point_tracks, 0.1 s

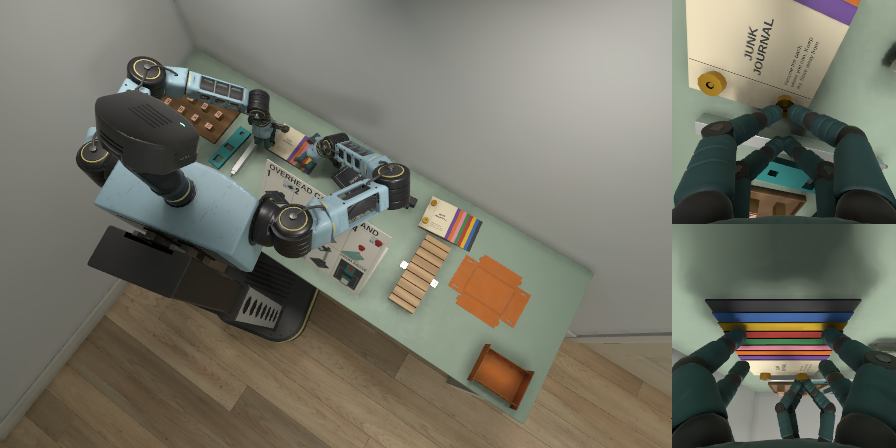R -102 -254 1359, -47 -5 88, -54 81 -24, 69, tips 18 -43 131, 19 43 131, -19 44 131, -19 -44 131. L -249 -303 1366, -6 27 96, -25 93 -28, 4, tips 19 11 128, 19 -9 129, -19 -5 131, -19 4 131. Base. Camera 2009, -2 -30 -95
0: (321.1, 147.9, 1.253)
1: (313.5, 142.5, 1.369)
2: (299.5, 161.6, 1.348)
3: (0.018, -0.043, 0.131)
4: (0.019, 0.043, 0.131)
5: (-0.019, 0.044, 0.131)
6: (-0.019, -0.044, 0.131)
10: (261.4, 121.0, 1.251)
11: (264.6, 141.6, 1.363)
12: (266.6, 135.8, 1.369)
13: (0.019, 0.011, 0.128)
14: (0.019, -0.009, 0.129)
15: (-0.019, -0.005, 0.131)
16: (-0.019, 0.004, 0.131)
base: (0.000, 0.000, 0.000)

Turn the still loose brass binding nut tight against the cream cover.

0: (321.3, 148.9, 1.259)
1: (313.8, 143.1, 1.376)
2: (299.3, 162.8, 1.353)
3: (0.019, -0.045, 0.132)
4: (0.019, 0.045, 0.131)
5: (-0.019, 0.045, 0.131)
6: (-0.019, -0.045, 0.131)
10: (263.0, 120.5, 1.256)
11: (265.6, 138.5, 1.371)
12: (270.2, 135.5, 1.375)
13: (0.018, -0.011, 0.116)
14: (0.019, 0.024, 0.105)
15: (-0.019, 0.033, 0.099)
16: (-0.019, -0.035, 0.097)
